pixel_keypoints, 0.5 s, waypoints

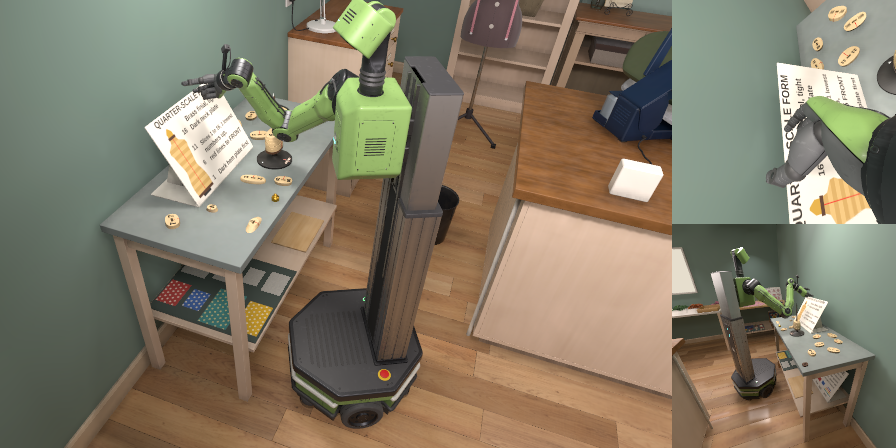R -469 -444 1600, -99 12 11, 11 -1 99, 48, tips 15 4 124, 15 90 126, 6 44 74, -10 41 66. Base. Camera 1811, 6 -77 -64

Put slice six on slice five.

R391287500352292503359299497t500499500i499500500m500500499r500500499 B500500396
